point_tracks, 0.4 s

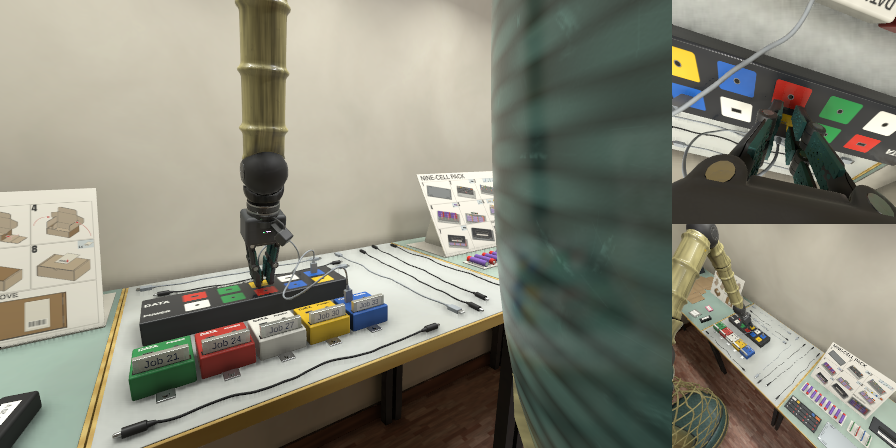R -162 106 692, -12 89 45, -88 11 -47, 15. Base. Camera 1096, -2 -98 -20
0: (262.0, 223.1, 0.638)
1: (268.6, 270.3, 0.700)
2: (252.9, 273.2, 0.683)
base: (0.000, 0.000, 0.000)

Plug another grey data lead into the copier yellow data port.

0: (262.8, 228.9, 0.640)
1: (266.3, 276.3, 0.698)
2: (257.3, 278.0, 0.689)
